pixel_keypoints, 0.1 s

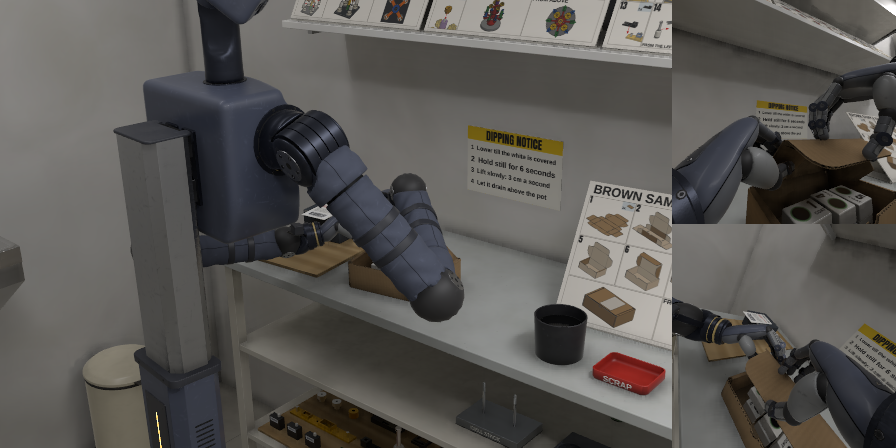R 107 12 1988, -11 75 65, -1 -65 76, 45, tips 19 14 125, 21 70 125, 4 79 126, -13 70 122, -28 73 109. L 102 17 2076, 92 37 -10, -38 90 -22, 1, tips 16 -38 123, 22 -54 126, 4 -54 122, -12 -54 120, -27 -53 109. Base. Camera 878, -4 -93 -36

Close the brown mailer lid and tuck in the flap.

R559436506547513502547493498t497509499i500501500m500496499r500500500l500500500 L495483501542516501544508500t503466482i497526486m501513493r500501499l500500500 B500500500
